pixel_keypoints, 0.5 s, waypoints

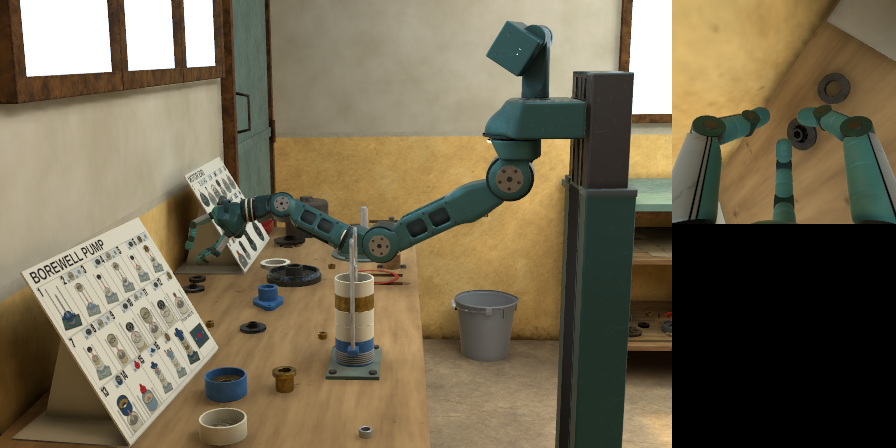R -345 71 2072, -71 70 13, 71 69 15, 35, tips 0 -26 153, 22 13 152, -22 13 152. Base. Camera 565, -2 -98 -20

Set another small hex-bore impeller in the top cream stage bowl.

R391518488348555488367581488t500499499i500500500m500500500 B500500500
